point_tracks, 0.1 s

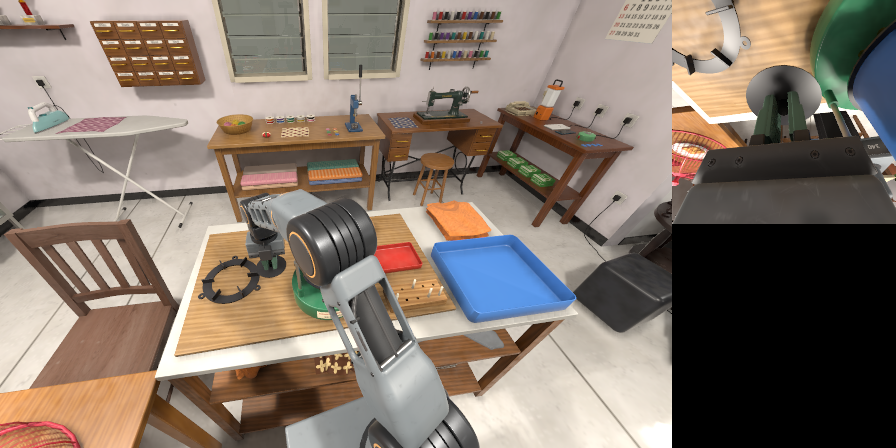R -191 111 752, -1 78 63, 98 -11 14, 13. Base. Camera 744, 0 -76 -64
0: (262.4, 229.9, 0.676)
1: (263.6, 261.9, 0.750)
2: (275.3, 260.5, 0.754)
base: (0.000, 0.000, 0.000)

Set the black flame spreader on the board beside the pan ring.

0: (263.3, 245.2, 0.710)
1: (264.7, 274.2, 0.784)
2: (275.0, 272.9, 0.788)
